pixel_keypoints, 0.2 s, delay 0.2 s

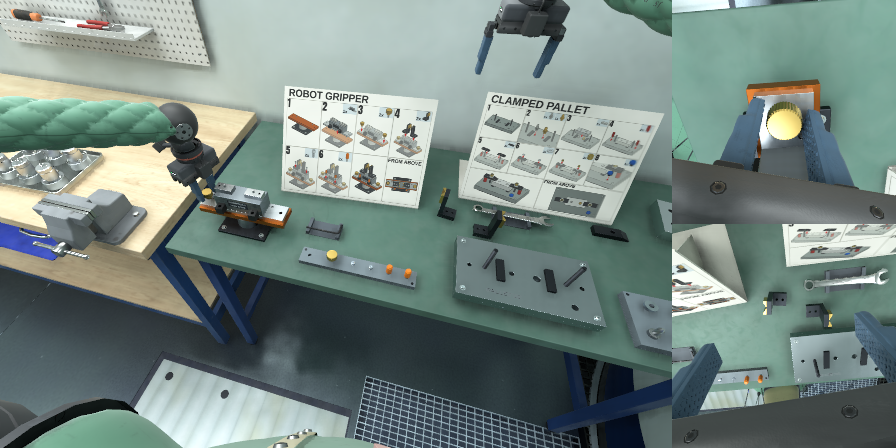R 368 -331 671, 0 65 76, 99 11 -10, 110. L -349 -86 849, 0 64 76, 54 -64 54, 33. Base. Head 8 49. Camera 1549, 0 -64 -76

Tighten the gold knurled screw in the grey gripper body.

R697169500639265500702271500 L355398500374448490368454511 B500500500 E500500
